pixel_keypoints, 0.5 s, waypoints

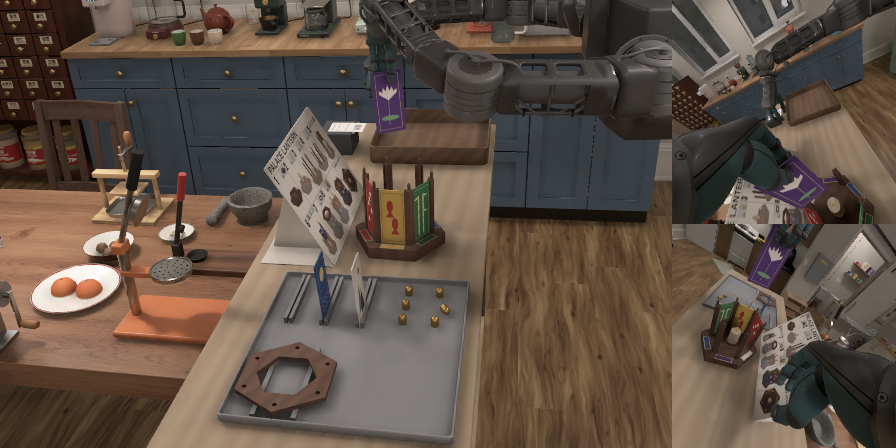R 128 -361 2074, 7 87 49, -59 43 -69, 28, tips 15 26 124, 24 68 125, 6 69 125, -10 41 66. L 125 -343 1740, 14 89 44, 9 43 -90, 0, tips 16 -40 124, 22 -54 126, 4 -53 125, -12 -52 122. Base. Camera 988, -7 -87 -48

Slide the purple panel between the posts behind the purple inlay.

R543241500548301499541307501t500500500m500499499r500500500 L559241553563314555566310553t500486495i499509496m500503498r500502499 B500500500
